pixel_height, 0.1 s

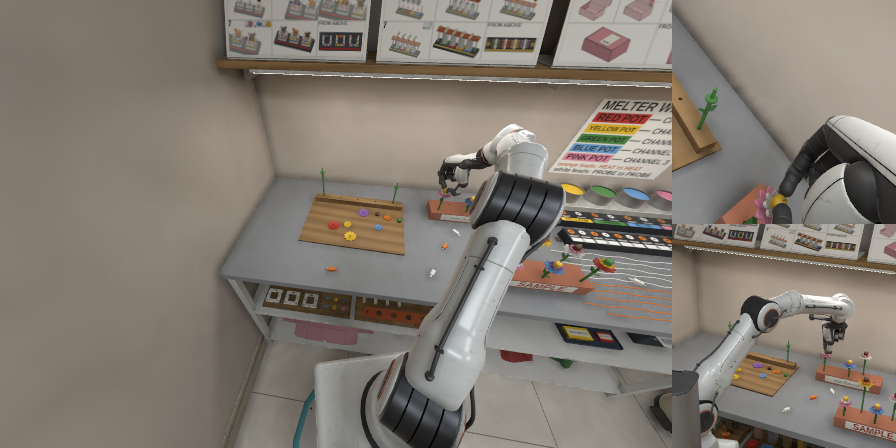R 445 545 736, 0 100 0, -24 0 97, 2, tips 23 48 156, 26 80 158, 9 64 89, -14 61 80, -31 59 73. Base. Camera 689, 0 71 71, 100 0 0

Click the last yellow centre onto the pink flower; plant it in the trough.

R445191135501500500498t502517492i503484491m500500500r500500500l501500500 B500500500
